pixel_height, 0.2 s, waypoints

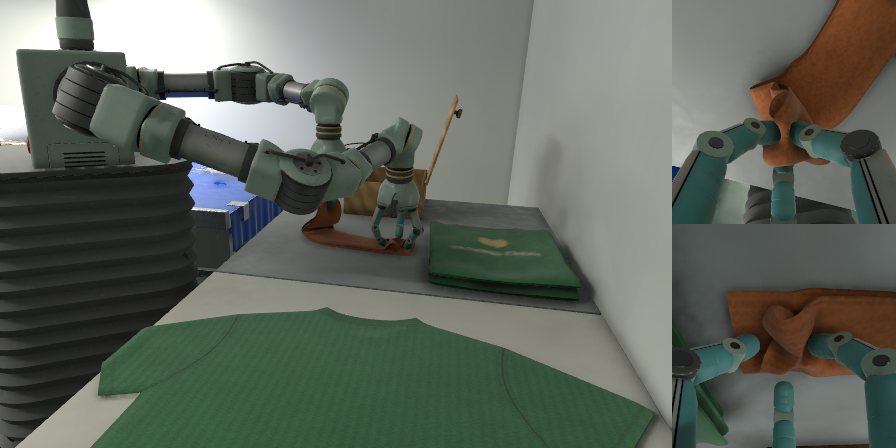R 149 388 1115, 5 98 18, -70 -10 70, 45, tips 0 -31 146, 26 15 147, -26 15 146. L -13 323 1196, 0 100 0, 62 0 -79, 5, tips 0 12 145, 9 -4 145, -9 -6 145. Base. Camera 408, 1 30 95, 100 -2 0

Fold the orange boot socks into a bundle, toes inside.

R396239017500500500502t500501500i503501501m500500500 L338215055500485496495t500490495i486507492m514509491 B500500500
